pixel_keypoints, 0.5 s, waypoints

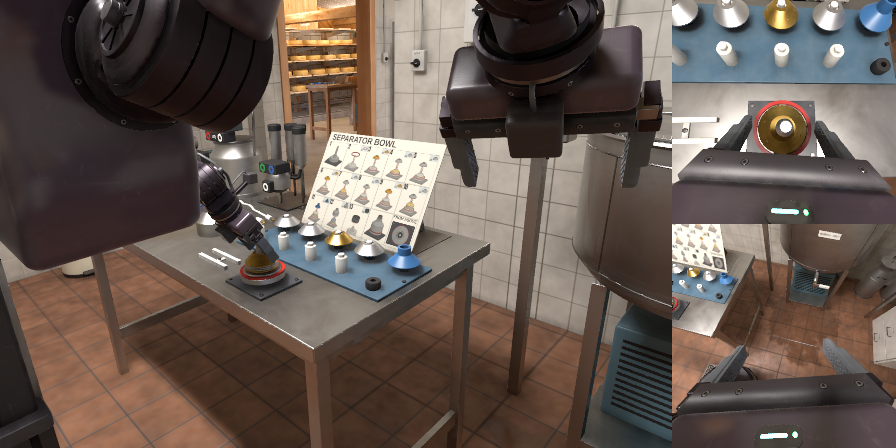R 173 -45 387, 39 48 79, 89 4 -46, 110. L -171 59 1058, 44 67 60, 64 24 -73, 90. Base. Camera 1250, -4 -94 -34

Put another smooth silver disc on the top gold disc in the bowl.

R699256499 L401425511446490511417474512 B500500500
